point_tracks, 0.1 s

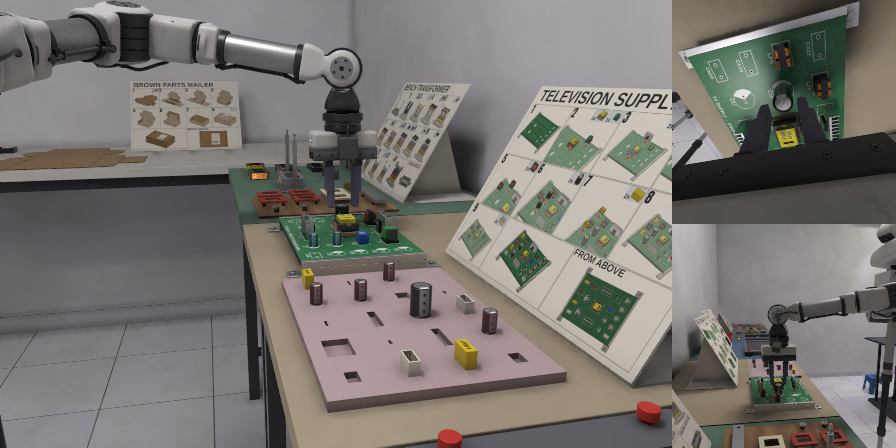R 12 -43 996, 0 97 24, 97 -6 22, 32. Base. Camera 279, 0 -97 -25
0: (341.8, 130.3, 0.966)
1: (327.3, 199.6, 0.990)
2: (356.1, 198.2, 1.001)
base: (0.000, 0.000, 0.000)

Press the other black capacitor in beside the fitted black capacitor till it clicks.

0: (348.0, 126.3, 0.927)
1: (330.9, 198.6, 0.950)
2: (364.3, 197.0, 0.963)
